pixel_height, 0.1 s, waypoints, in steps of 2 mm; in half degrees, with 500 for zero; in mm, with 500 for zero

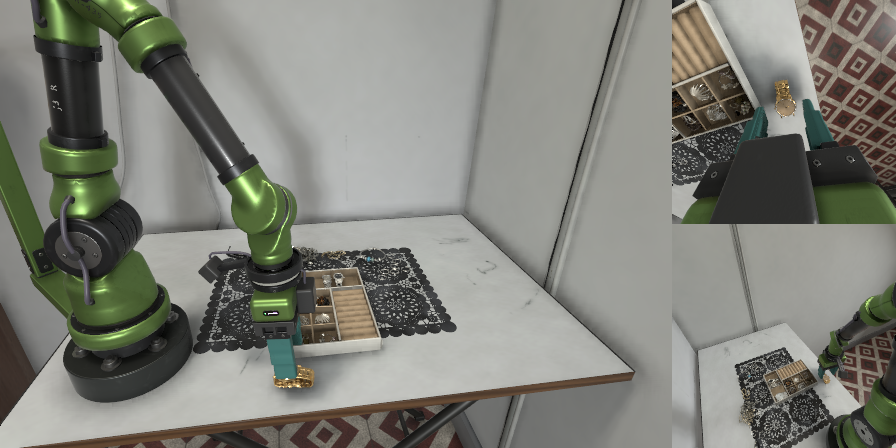R -69 380 383, 6 100 0, -3 0 -100, 50. Camera 1156, 0 43 90, 100 1 0

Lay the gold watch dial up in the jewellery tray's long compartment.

R288355385501499500500
